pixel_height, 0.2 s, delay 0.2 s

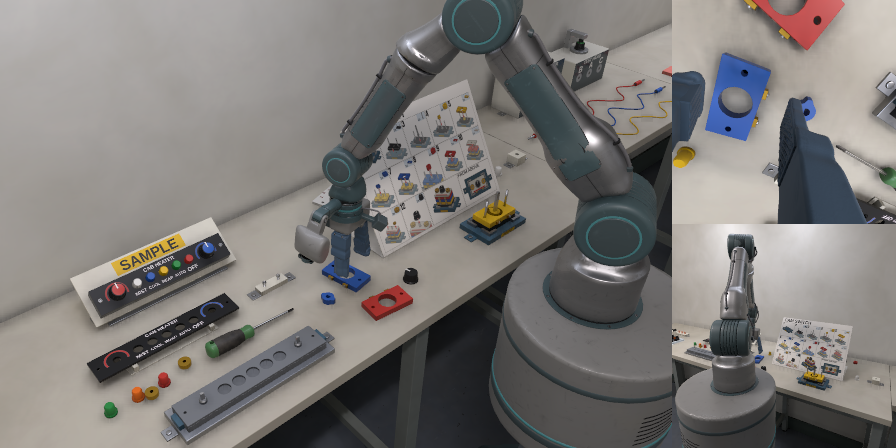R 14 887 1052, -3 100 -6, -56 -6 -83, 65. Base. Camera 956, 0 59 81, 100 0 0

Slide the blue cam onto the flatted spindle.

R320283059499500501500 B500500500
